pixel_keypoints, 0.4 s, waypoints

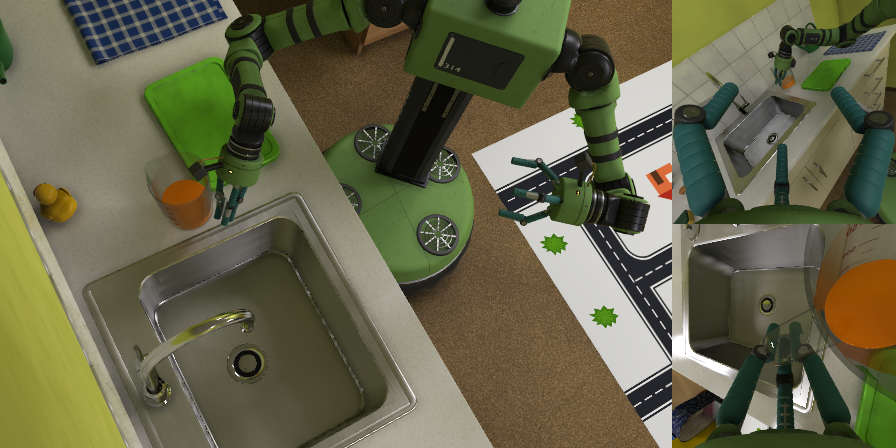R -220 -15 1602, -30 83 47, -90 -41 14, 16. L 317 -67 1492, -98 -21 1, 20 -91 36, 102. Camera 2550, 14 -36 -92

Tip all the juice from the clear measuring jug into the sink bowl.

R440438485444521485434520485 L732465500673402500665489500
